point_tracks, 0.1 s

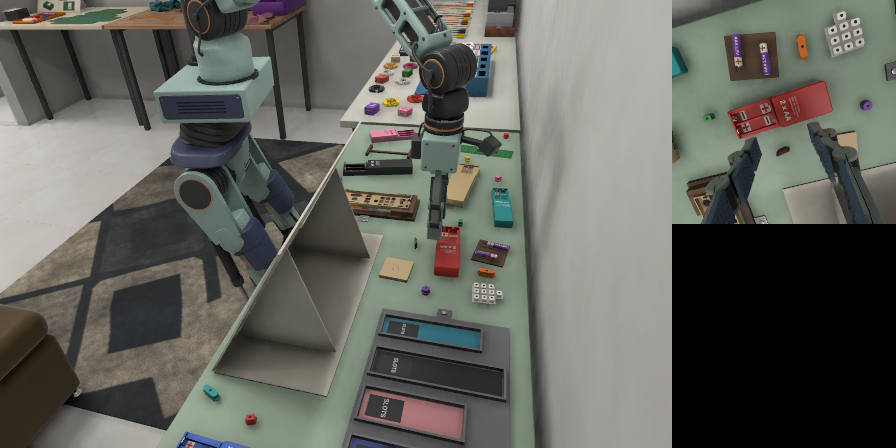R 190 -10 901, 6 82 56, -28 56 -78, 60. Base. Camera 588, -6 -83 -56
0: (440.1, 160.4, 0.833)
1: (438.3, 206.4, 0.932)
2: (433.3, 229.7, 0.870)
base: (0.000, 0.000, 0.000)

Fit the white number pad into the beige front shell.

0: (439.9, 160.3, 0.834)
1: (438.3, 206.3, 0.932)
2: (433.2, 229.6, 0.870)
base: (0.005, -0.030, -0.002)
